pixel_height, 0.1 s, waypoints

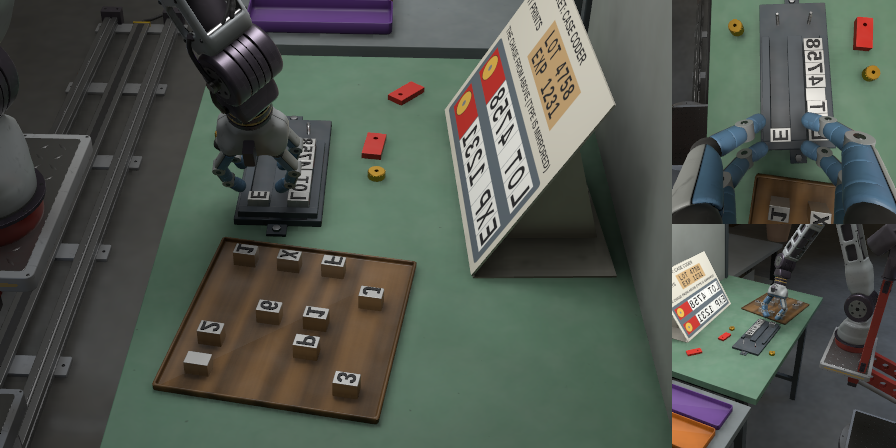R -109 855 1247, 3 91 42, 100 -1 -6, 39, tips 18 -27 146, 18 28 146, -18 28 146, -18 -28 146. Camera 927, 0 60 80, 100 1 0

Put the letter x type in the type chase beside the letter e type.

R272184085500498500500t500500500i500500500m500501500r500500500
